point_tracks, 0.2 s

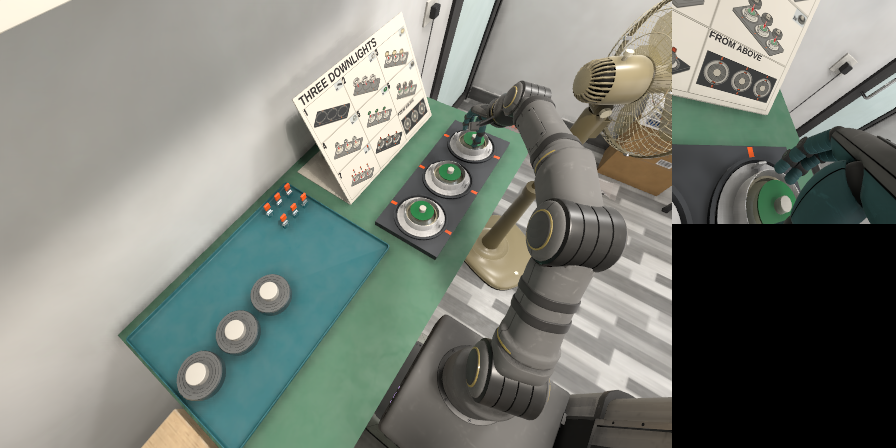R 353 -232 811, 4 50 87, -5 -87 50, 49, tips 13 8 105, 20 71 106, 5 70 105. Base. Camera 688, -5 -51 -86
0: (488.4, 94.8, 0.706)
1: (474.1, 144.0, 0.793)
2: (466.9, 124.7, 0.828)
3: (0.013, 0.008, 0.105)
4: (0.020, 0.071, 0.106)
5: (0.005, 0.070, 0.105)
base: (0.000, 0.000, 0.000)

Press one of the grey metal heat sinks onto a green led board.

0: (474.1, 108.4, 0.680)
1: (461.7, 158.0, 0.766)
2: (453.2, 137.1, 0.801)
3: (0.013, 0.007, 0.105)
5: (0.005, 0.071, 0.105)
